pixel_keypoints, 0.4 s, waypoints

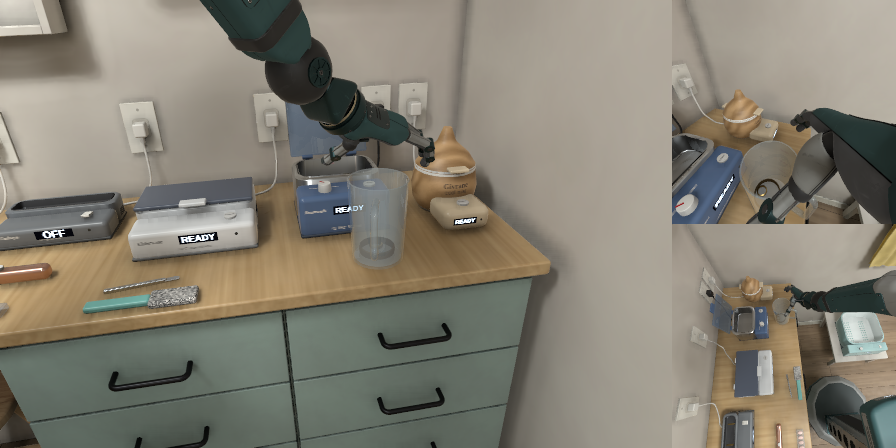R 63 -101 693, -4 45 89, 100 -5 6, 96, tips 15 -29 114, 21 123 113, 4 124 114. Camera 1198, -4 -89 -46

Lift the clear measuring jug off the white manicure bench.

R559316479507397478580404479t500494494i500505496m500505495
